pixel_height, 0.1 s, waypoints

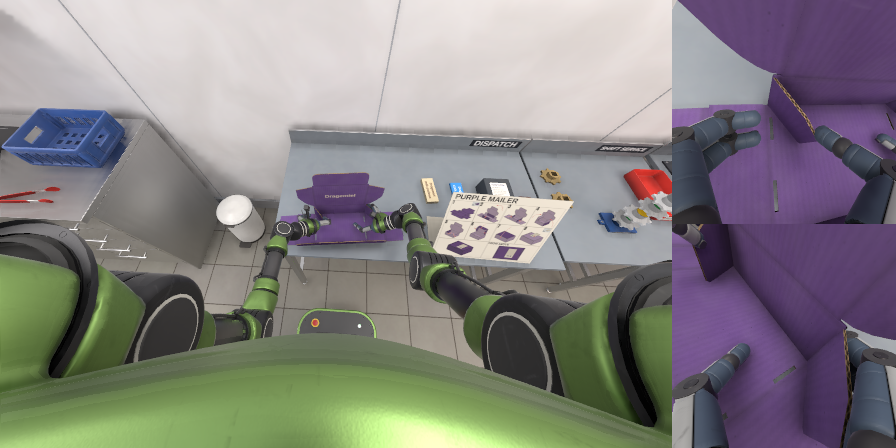R 114 912 495, -64 51 58, 49 -32 81, 76, tips 0 -47 146, 12 46 146, -12 46 146. L -88 891 475, 18 70 69, 98 -14 -12, 52, tips 0 39 130, 12 -31 131, -12 -30 131. Base. Camera 944, 0 90 44, 100 0 0

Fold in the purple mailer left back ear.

R360216024500501498496t500498501i500493501m500499500 L313218044504518518490t500489498i500500500m500500500 B500500500
